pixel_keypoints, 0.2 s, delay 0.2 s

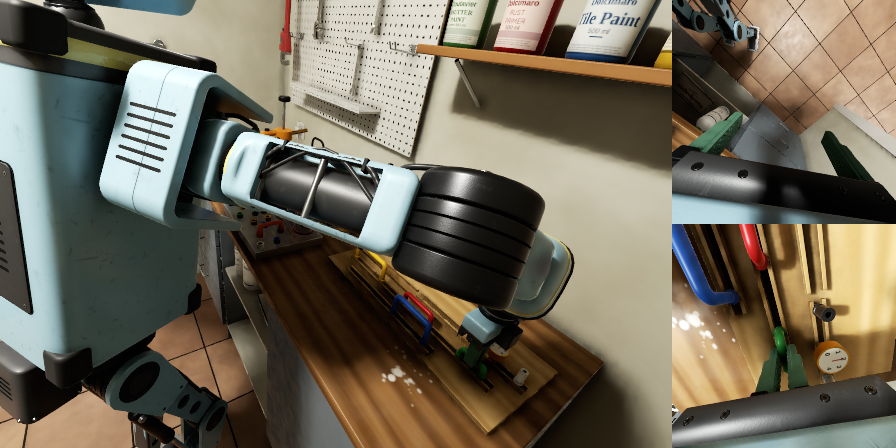R 266 257 599, -11 86 50, 84 -19 50, 10. L -724 -237 919, -11 86 50, -90 -29 31, 110. Base. Camera 538, 12 -86 -50

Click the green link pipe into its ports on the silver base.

R661610478635682485642677476 B500500500
